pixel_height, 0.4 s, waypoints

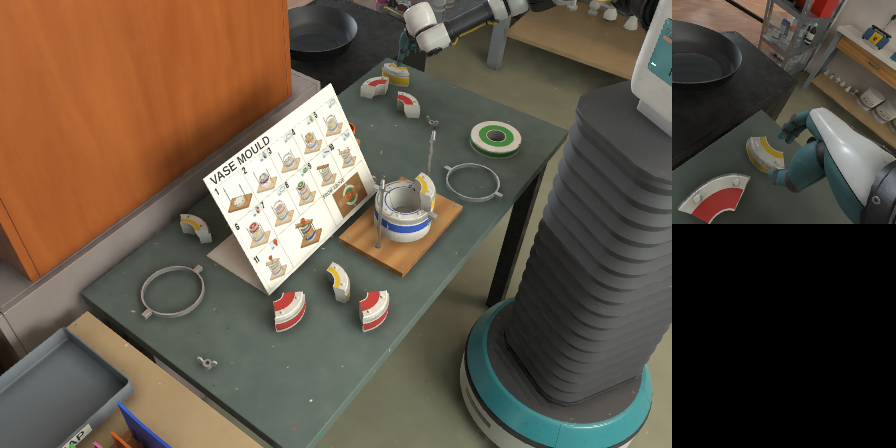R 198 1054 1693, -23 97 7, 31 0 95, 46, tips 15 16 124, 23 76 125, 7 77 125, -10 40 66, -22 39 59. Base. Camera 1148, 0 72 69, 100 0 0

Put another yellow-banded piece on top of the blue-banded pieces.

R399074031501501501500t500500500i500500500r500500500l500500499 B500500500
